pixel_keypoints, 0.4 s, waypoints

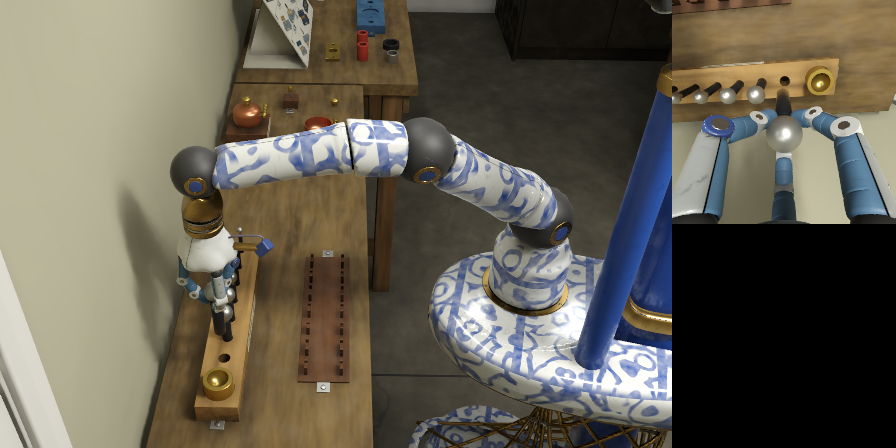R -199 120 1226, -1 77 64, -57 52 -63, 14, tips 0 -16 145, 13 8 145, -11 6 144. Base. Camera 1060, 1 -77 -63

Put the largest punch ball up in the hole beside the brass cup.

R373554519385628514377639521t500506498i493493496m507496496 B500500500
